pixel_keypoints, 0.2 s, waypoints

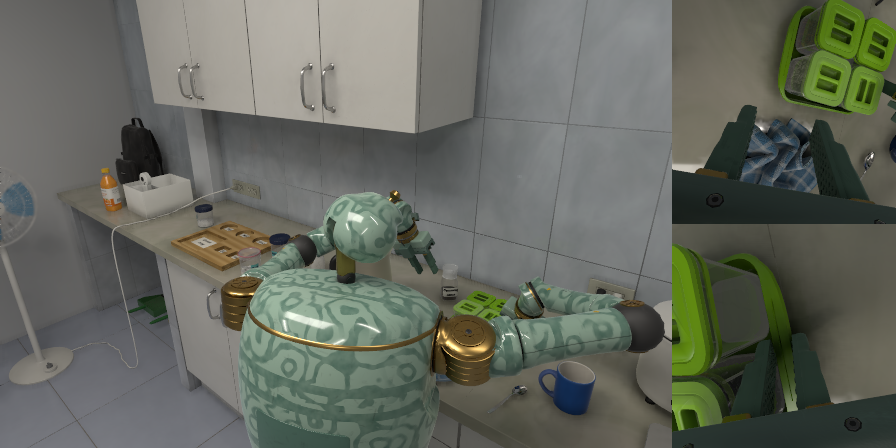R 508 314 1273, 4 66 75, 71 52 -48, 15. L 265 132 1307, 49 80 35, 68 -9 -73, 44. Base. Camera 818, -3 -93 -37

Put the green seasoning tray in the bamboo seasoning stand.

R688632501673660498680666503 L583529526609575526591575525 B500500500
